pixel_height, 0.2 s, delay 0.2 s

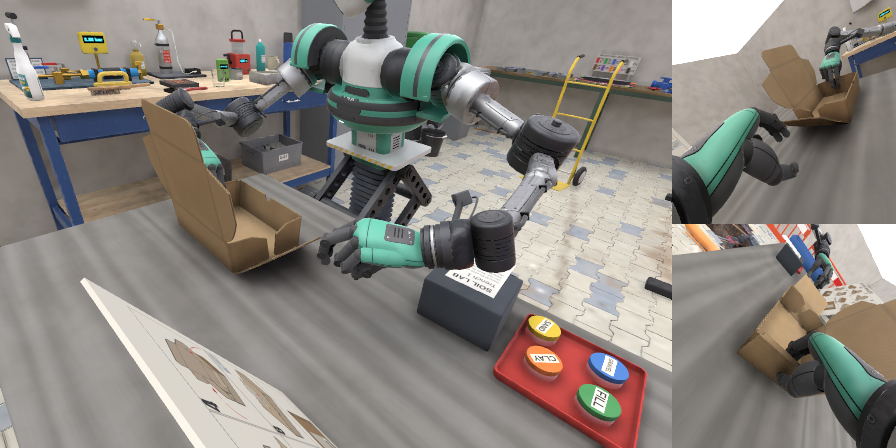R -265 369 731, -1 98 -18, 74 -12 -67, 4, tips 15 42 123, 23 62 124, 6 62 124, -10 43 56, -22 42 51. L 35 332 457, -50 82 27, 85 53 -5, 41, tips 15 -19 124, 23 -75 125, 6 -75 125, -10 -40 66, -22 -39 60. Base. Camera 409, 3 49 87, 100 -7 0

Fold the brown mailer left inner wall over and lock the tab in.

R209200033501500499496t502516493i499494498m500494497r500499500l500500500 L326273055480519508500t500500500i500500500m500500500r500500500l501500500 B500500500
